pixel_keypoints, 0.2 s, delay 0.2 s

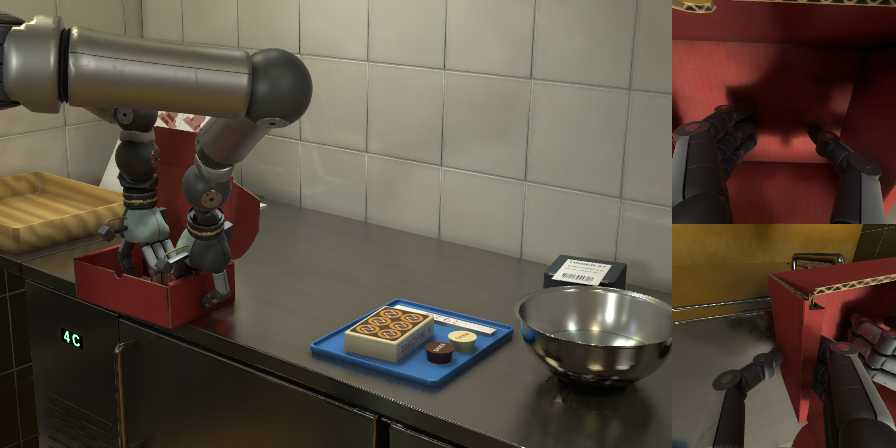R -224 125 1721, -10 79 60, -77 -45 46, 4, tips 0 -9 142, 23 12 145, 0 13 146, -23 14 147. L -342 108 1824, 1 96 28, -77 -17 61, 59, tips 0 37 144, 23 -44 146, 0 -40 146, -23 -40 146. Base. Camera 632, 0 -96 -28

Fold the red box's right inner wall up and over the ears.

R365524499372610501364602499t500515493i500492497m500492496r500485493 L305502502293589504324604502t500505500i500503500m500499500r500499500 B500500500
